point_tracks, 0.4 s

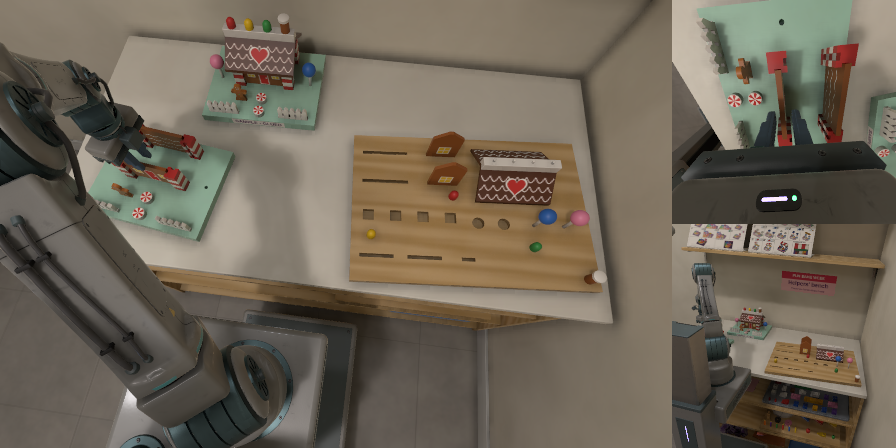R -430 -143 774, 0 34 94, 26 -91 32, 22. Base. Camera 797, 0 -34 -94
0: (107.2, 126.0, 0.661)
1: (136.3, 166.6, 0.767)
2: (144.7, 150.3, 0.781)
base: (0.000, 0.000, 0.000)

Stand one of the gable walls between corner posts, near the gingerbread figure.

0: (143.8, 111.9, 0.636)
1: (169.1, 156.1, 0.742)
2: (176.8, 139.4, 0.756)
